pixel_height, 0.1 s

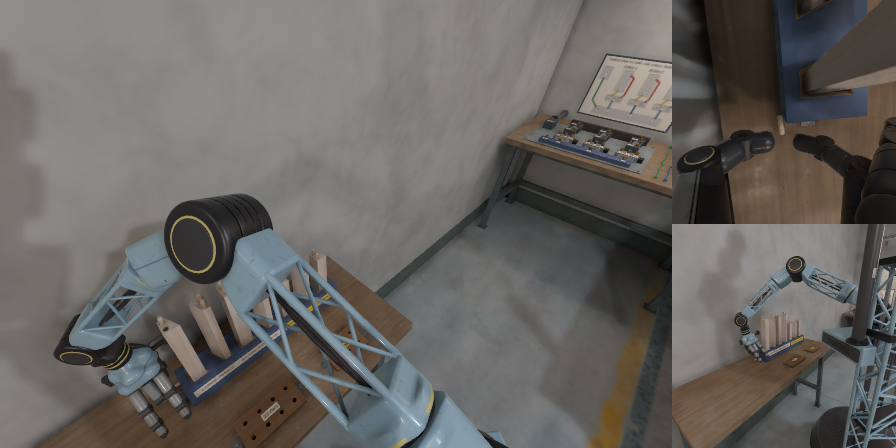R -457 863 367, 24 97 9, 58 -7 -81, 21, tips 0 -23 158, 30 125 157, 0 21 160, -30 124 157. Base. Camera 908, 0 64 77, 100 0 0

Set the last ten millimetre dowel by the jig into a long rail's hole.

R166382042500500500499t500500500i500500500m500500499r500500500 B500500500
